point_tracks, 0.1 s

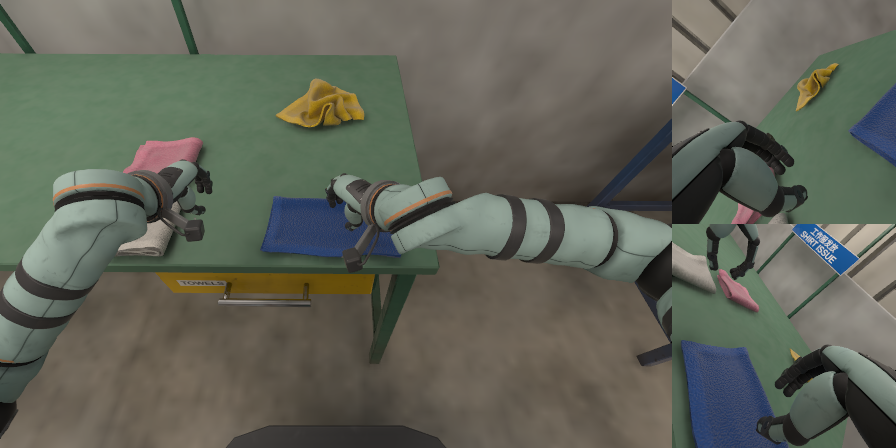R 10 -18 534, -13 37 92, -49 -83 27, 33, tips 13 17 105, 17 62 106, 4 63 105. L -220 -40 537, 2 36 93, -7 93 -36, 23, tips 13 -24 104, 18 -59 105, 3 -60 105. Base. Head 0 45. Camera 1341, 0 -60 -80
0: (354.9, 174.7, 0.424)
1: (349.3, 225.6, 0.527)
2: (333.3, 198.8, 0.541)
3: (0.013, 0.017, 0.105)
4: (0.017, 0.062, 0.106)
5: (0.004, 0.063, 0.105)
10: (164.5, 158.8, 0.425)
11: (198.4, 210.7, 0.529)
12: (204.0, 187.1, 0.545)
13: (0.013, -0.024, 0.104)
14: (0.018, -0.059, 0.105)
15: (0.003, -0.060, 0.105)
base: (0.000, 0.000, 0.000)
head: (0.000, 0.784)

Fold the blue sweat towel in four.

0: (340.6, 166.3, 0.432)
1: (340.0, 220.3, 0.532)
2: (320.4, 196.6, 0.546)
10: (154.0, 147.6, 0.431)
11: (188.4, 205.1, 0.531)
12: (195.2, 179.7, 0.551)
13: (0.013, -0.019, 0.105)
14: (0.018, -0.060, 0.105)
15: (0.004, -0.060, 0.106)
head: (0.000, 0.787)
